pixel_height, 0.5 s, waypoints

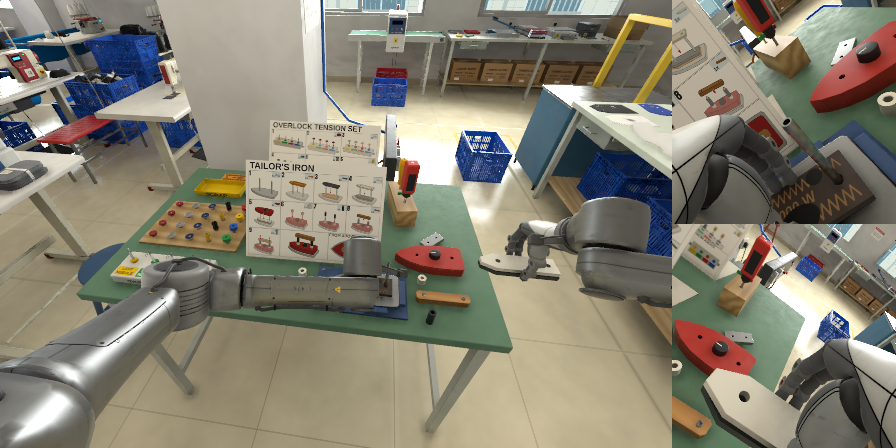R 401 490 438, -1 100 0, 14 0 99, 44, tips 14 21 134, 26 81 135, 7 81 135, -11 46 60. L 82 639 515, 0 100 0, -14 0 -99, 38, tips 14 -23 135, 26 -76 136, 7 -79 136, -11 -47 60. Base. Head 8 40. Camera 693, 0 65 76, 100 0 0

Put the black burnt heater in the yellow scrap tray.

R521260214500500500485t500531491i498485497m499485495r500500500 L367249169500500500485t504465489i498518495m499516495r500500500 B500500500
